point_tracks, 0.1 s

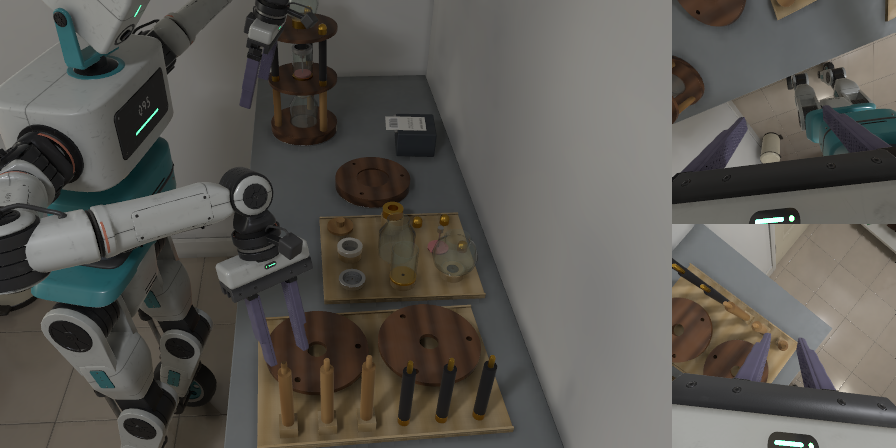R -77 190 962, 18 91 37, -83 35 -43, 44. L -179 -303 1392, -26 72 64, -19 61 -77, 128. Base. Camera 984, 0 -78 -63
0: (267.1, 278.6, 0.917)
1: (302.6, 338.4, 0.976)
2: (266.2, 356.4, 0.948)
10: (264.5, 36.9, 1.315)
11: (244.3, 101.9, 1.335)
12: (263.5, 71.9, 1.448)
base: (0.000, 0.000, 0.000)

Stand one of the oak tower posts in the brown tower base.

0: (267.5, 289.8, 0.932)
1: (302.4, 348.1, 0.990)
2: (266.5, 366.1, 0.963)
10: (264.5, 36.9, 1.315)
11: (244.4, 101.9, 1.335)
12: (263.5, 71.9, 1.449)
